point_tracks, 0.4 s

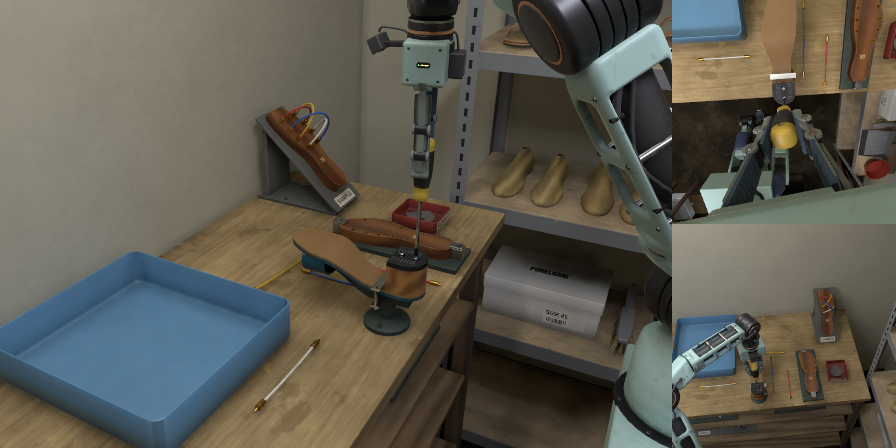R 132 -99 948, 1 89 45, 28 -43 86, 31. Base. Camera 657, 0 -89 -45
0: (426.4, 79.7, 0.894)
1: (418.8, 164.1, 0.926)
2: (424.2, 152.7, 0.970)
base: (0.000, 0.000, 0.000)

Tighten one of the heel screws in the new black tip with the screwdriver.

0: (426.7, 78.6, 0.893)
1: (430.9, 161.2, 0.932)
2: (413.4, 153.1, 0.963)
